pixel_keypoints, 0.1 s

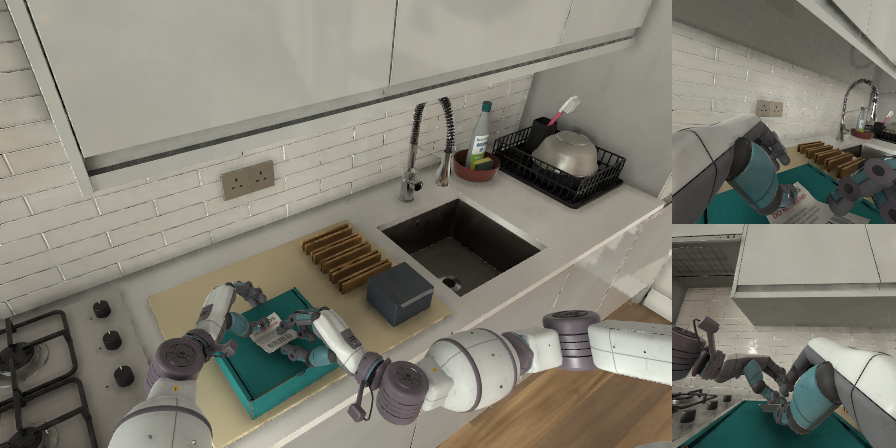R -100 230 889, -83 20 52, -18 -98 8, 7, tips 20 38 153, 24 75 155, 9 55 92. L -168 188 963, 56 22 80, 30 84 -44, 32, tips 22 -31 153, 30 -83 154, 6 -84 154. Camera 837, 2 -80 -60

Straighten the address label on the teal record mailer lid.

R499663494451678495449663494t503501500i500500500m500500500 L382626505427655501419610509t485516500i500500500m500500500
